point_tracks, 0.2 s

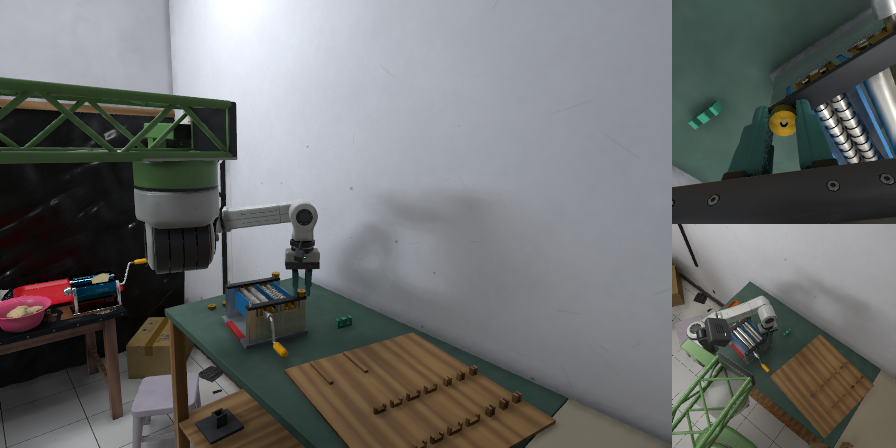R -99 193 1165, -4 98 21, -98 0 -17, 25. Base. Camera 569, 4 -98 -21
0: (301.4, 249.9, 1.140)
1: (308.2, 289.9, 1.169)
2: (292.7, 290.3, 1.161)
base: (0.000, 0.000, 0.000)

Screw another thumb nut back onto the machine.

0: (301.4, 249.6, 1.140)
1: (303.7, 290.3, 1.162)
2: (297.3, 289.3, 1.168)
